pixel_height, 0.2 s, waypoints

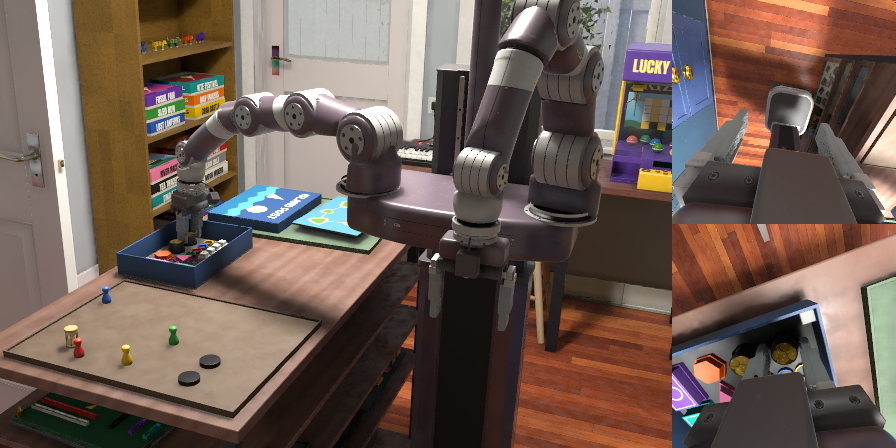R -368 709 1856, -9 100 5, 50 0 86, 42. L 211 524 1053, 0 100 0, -92 0 39, 94. Base. Camera 738, 1 34 94, 100 -2 0

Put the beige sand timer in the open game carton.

R188224056 L468312214500500500500 B500500500
